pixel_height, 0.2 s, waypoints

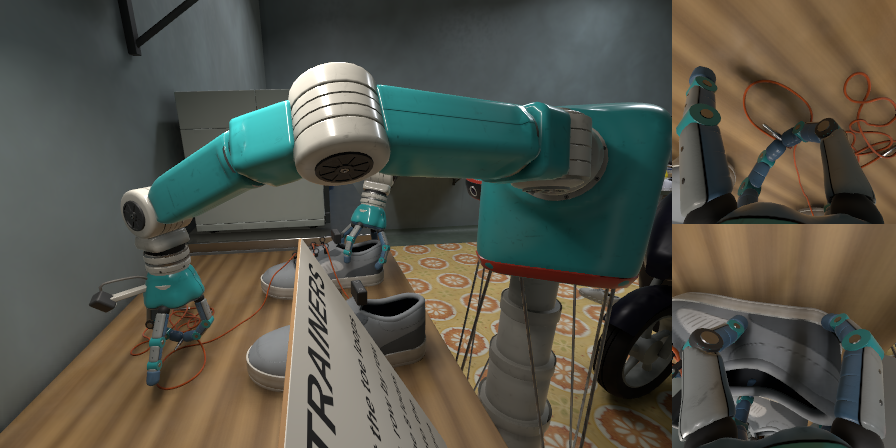R 46 310 698, -26 92 -31, 81 3 -58, 92, tips 0 -57 123, 59 0 123, 0 48 123, -54 0 123. L -251 326 436, 0 100 -1, -100 0 1, 0, tips 0 6 111, 87 0 116, 0 -7 111, -87 0 115. Base. Camera 364, -1 30 95, 100 3 0

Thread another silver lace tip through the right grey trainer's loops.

R359258053499500499485t500536494i453487492m496466491r548487486 L188329051500499500500t500490492i498500502m500515488r502500502 B500500500
